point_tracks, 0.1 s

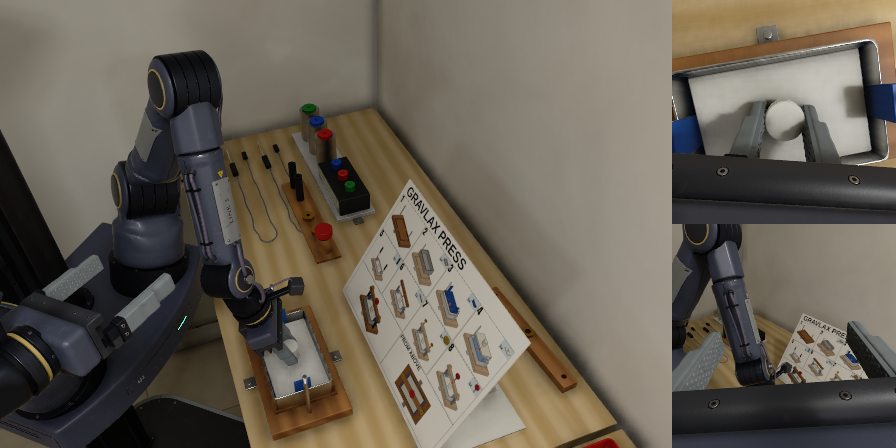R -241 60 694, 49 -55 68, 85 14 -50, 110. L -86 236 1133, 41 66 63, 8 66 -75, 31. Base. Camera 993, -5 -74 -67
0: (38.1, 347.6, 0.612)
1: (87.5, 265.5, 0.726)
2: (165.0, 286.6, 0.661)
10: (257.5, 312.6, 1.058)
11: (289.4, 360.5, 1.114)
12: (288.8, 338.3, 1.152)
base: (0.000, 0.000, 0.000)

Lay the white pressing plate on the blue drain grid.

0: (38.3, 347.5, 0.612)
1: (87.7, 265.5, 0.726)
2: (165.2, 286.5, 0.661)
10: (257.6, 312.9, 1.058)
11: (289.5, 364.5, 1.108)
12: (288.7, 334.8, 1.159)
